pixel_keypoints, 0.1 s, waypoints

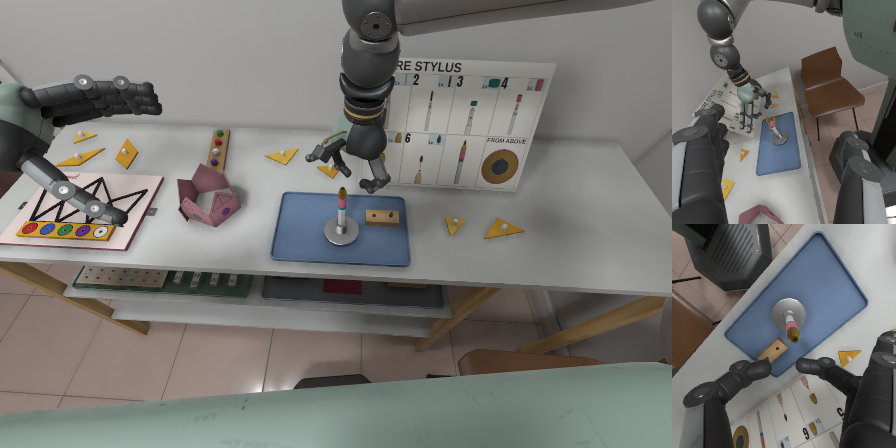R 37 -83 568, -3 58 82, -73 -57 37, 24, tips 0 -22 129, 23 101 131, 0 20 130, -23 102 129. L -246 -82 348, 93 18 31, -13 98 -18, 126, tips 0 76 145, 23 -74 147, 0 -74 147, -23 -74 147. Camera 603, 0 -56 -83

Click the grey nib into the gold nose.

R540358531543437534523437505t500500499i500502499m500500499r500499501 L163352500
